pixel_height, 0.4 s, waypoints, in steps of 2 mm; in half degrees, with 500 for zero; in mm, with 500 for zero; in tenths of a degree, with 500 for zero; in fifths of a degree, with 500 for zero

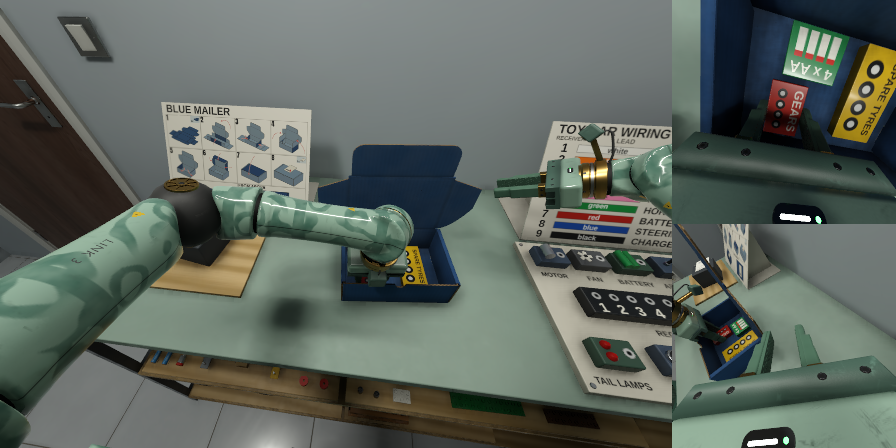R 359 329 430, -73 49 47, 54 1 84, 31. L 79 495 307, 0 98 20, 100 0 -2, 44. Base. Head 8 46. Camera 1319, 0 72 70, 100 0 0

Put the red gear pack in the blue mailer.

R501187495 L369279409500500500515 B500500500
